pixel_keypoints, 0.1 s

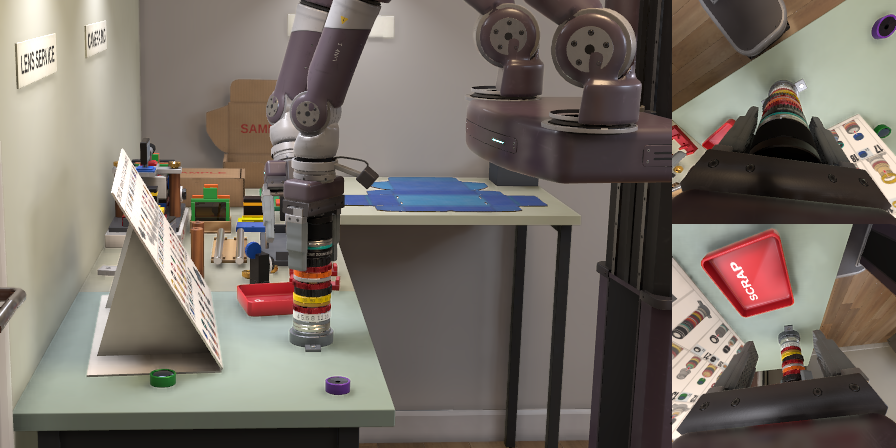R -66 15 1876, 7 96 -28, 98 -2 18, 78. L -35 51 1714, -2 98 21, -57 16 -80, 70. Base. Camera 542, 2 -98 -21

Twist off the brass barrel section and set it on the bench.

R456412500 L477433500449552509502544490 B500500500
